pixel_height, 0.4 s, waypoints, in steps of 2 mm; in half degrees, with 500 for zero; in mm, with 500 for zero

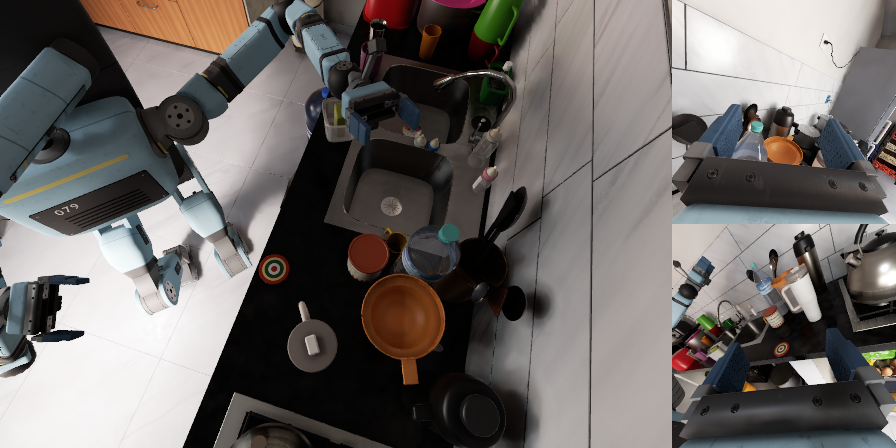R -505 678 99, 100 7 -2, -4 32 -95, 94. L 104 486 394, 44 -26 -86, -90 -10 -43, 94. Camera 1871, 1 92 38, 100 -1 0

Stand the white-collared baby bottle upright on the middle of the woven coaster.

R074307596 L439122671508501502500
